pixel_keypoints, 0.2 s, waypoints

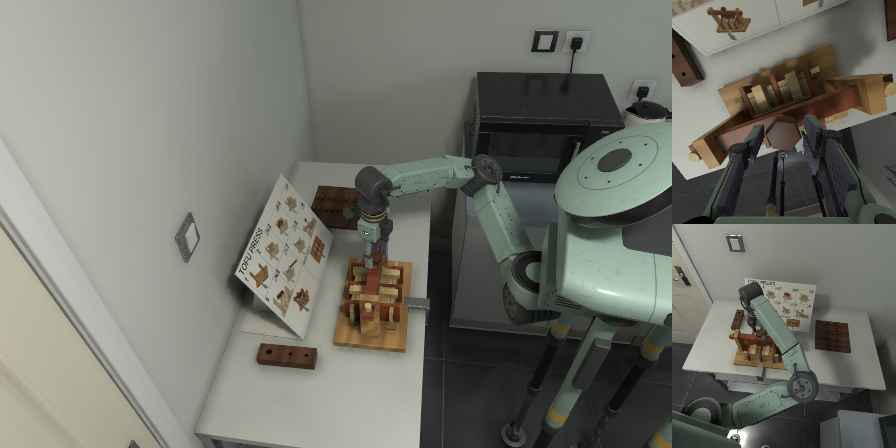R 104 84 1369, 6 72 69, 50 -62 61, 50. Base. Camera 1227, -7 -72 -69

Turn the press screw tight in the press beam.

R537497500537559497537531503 B500500500
